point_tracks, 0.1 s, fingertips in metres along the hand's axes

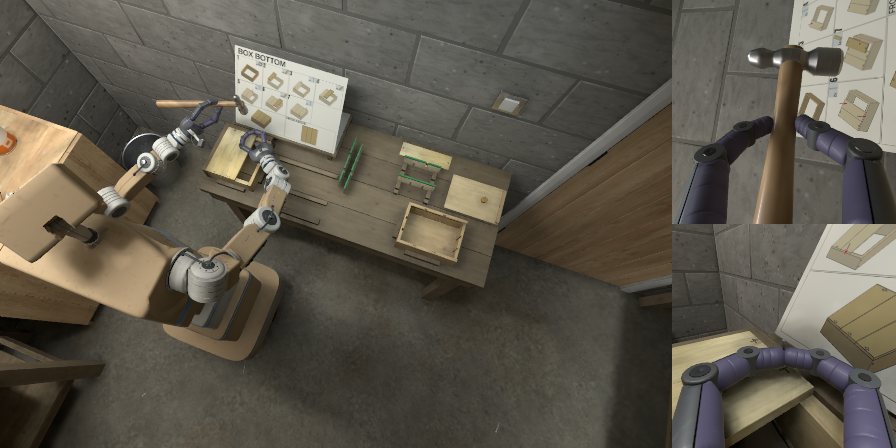R -348 -360 1493, -56 -78 29, 83 -53 17, 0, tips 0 -6 130, 0 6 131. L -413 -410 1316, 76 -65 -4, 22 20 95, 15, tips 0 17 145, 0 -15 146. Base. Camera 1385, -1 -31 -95
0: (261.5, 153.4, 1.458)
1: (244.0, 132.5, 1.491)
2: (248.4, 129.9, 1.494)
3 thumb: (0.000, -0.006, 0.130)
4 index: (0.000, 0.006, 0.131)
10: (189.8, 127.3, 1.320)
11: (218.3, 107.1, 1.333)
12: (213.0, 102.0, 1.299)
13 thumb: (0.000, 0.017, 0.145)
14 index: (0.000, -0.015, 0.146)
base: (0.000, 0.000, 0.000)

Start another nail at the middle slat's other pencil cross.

0: (261.5, 153.4, 1.458)
1: (243.9, 132.5, 1.491)
2: (248.4, 130.0, 1.494)
3 thumb: (0.000, -0.004, 0.128)
4 index: (0.000, 0.002, 0.128)
10: (189.7, 127.6, 1.321)
11: (217.1, 106.3, 1.326)
12: (214.0, 103.3, 1.307)
13 thumb: (0.000, -0.010, 0.132)
14 index: (0.000, 0.021, 0.124)
